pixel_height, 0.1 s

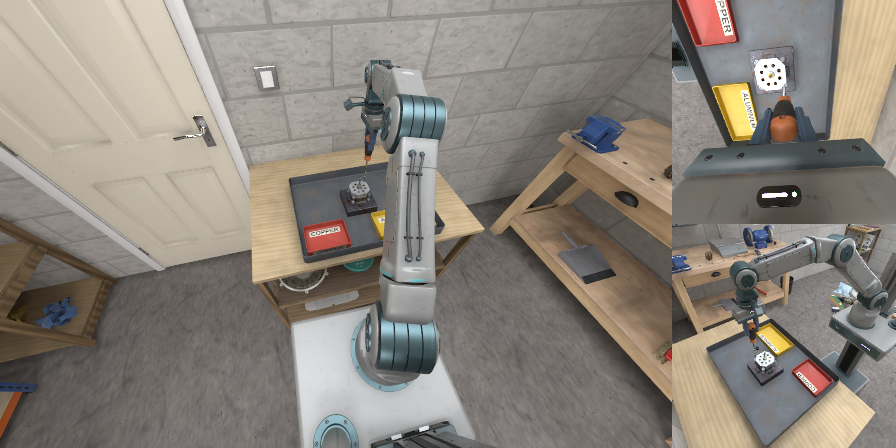R 122 475 735, -1 100 -1, -23 1 97, 31. Base. Camera 756, 0 79 61, 100 0 0

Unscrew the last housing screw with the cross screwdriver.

R368145275500556499469 B500500500
